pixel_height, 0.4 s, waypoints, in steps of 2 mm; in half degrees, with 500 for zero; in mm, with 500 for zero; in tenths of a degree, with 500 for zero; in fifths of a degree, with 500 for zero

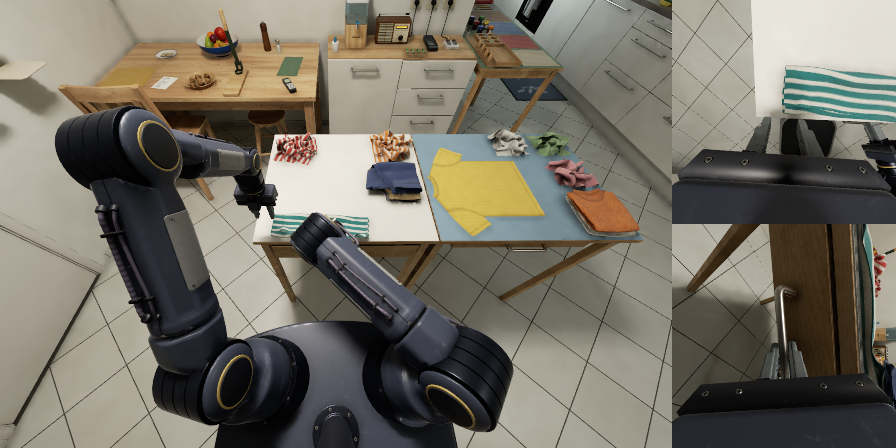R 50 833 393, -34 57 75, -1 -80 60, 12. L -229 639 464, 0 100 0, 100 0 -3, 37. Base. Head 0 56. Camera 1570, 0 83 56, 100 0 0

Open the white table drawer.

R349283369449501501497 L264213466 B500500500
